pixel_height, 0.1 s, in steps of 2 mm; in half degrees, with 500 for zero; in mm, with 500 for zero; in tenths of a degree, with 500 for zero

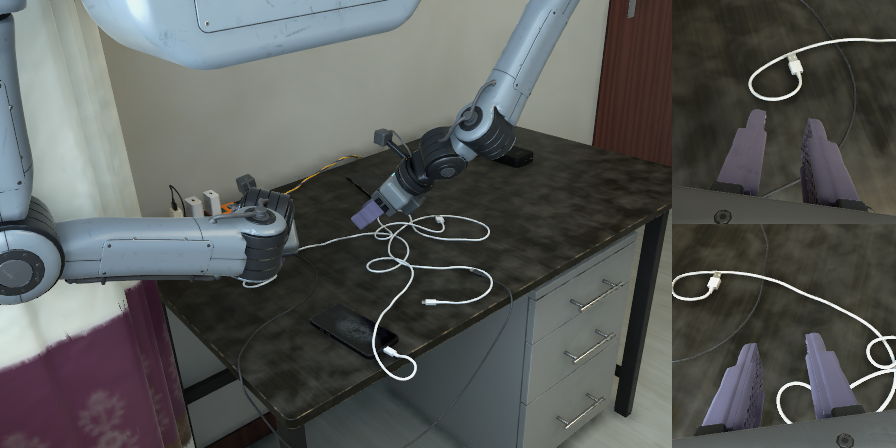R 21 520 1064, -62 68 39, 48 -7 88, 35. L -154 536 946, -15 72 68, 98 0 22, 30. Base. Camera 1380, -3 45 89, 100 7 0

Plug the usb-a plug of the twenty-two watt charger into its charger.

R388210424504530506500 L265258422500500500500 B500500500
